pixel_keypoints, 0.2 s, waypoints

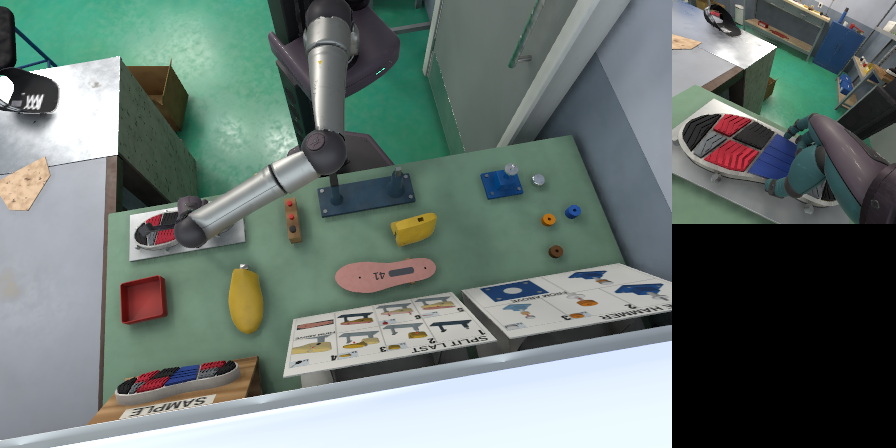R -409 -7 1207, -23 39 89, -18 -92 35, 47, tips 15 5 125, 15 89 125, 7 45 63, -10 43 56, -22 42 51. Base. Camera 1999, -6 -35 -93

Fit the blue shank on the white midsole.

R349467500353513499352477501t500499500i500501500m500500501r500499500l501500500
